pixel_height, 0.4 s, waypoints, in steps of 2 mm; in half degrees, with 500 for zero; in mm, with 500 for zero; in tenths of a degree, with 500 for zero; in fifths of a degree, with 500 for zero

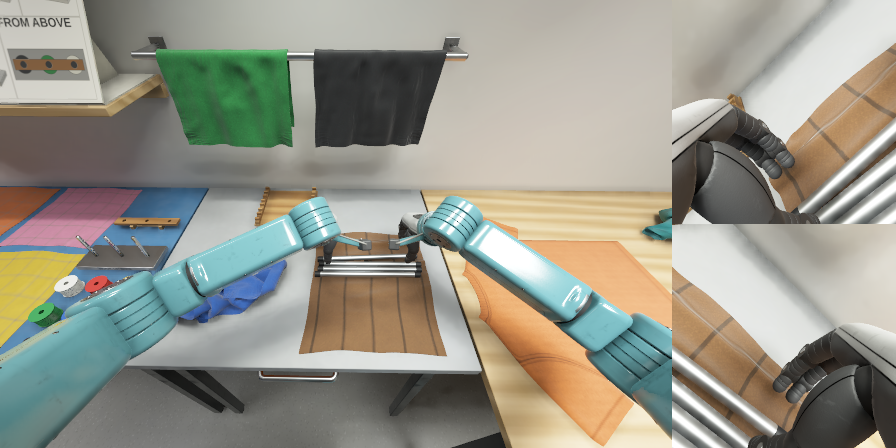R 169 485 401, 0 100 2, 1 -2 100, 43, tips 16 18 124, 21 76 125, 4 77 125. L -18 486 401, 0 100 1, -1 1 -100, 45, tips 15 -17 124, 21 -77 125, 4 -77 125. Base. Head 0 45. Camera 1289, 0 71 71, 100 0 0

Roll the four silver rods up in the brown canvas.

R403237403500500500497t500502500i500498500m500497500 L328238402500500500499t500499500i500500500m500500501 B500500500 E500500
